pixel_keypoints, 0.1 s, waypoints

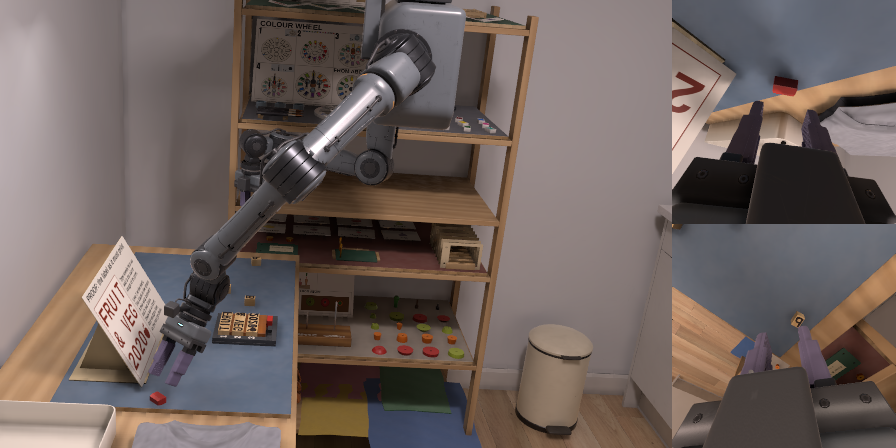R -248 -33 2188, -7 94 33, -81 -25 53, 33. L -359 315 1567, -43 89 -15, 76 27 -59, 46. Base. Camera 920, 8 -94 -33

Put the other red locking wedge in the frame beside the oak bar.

L355647501 B500500500
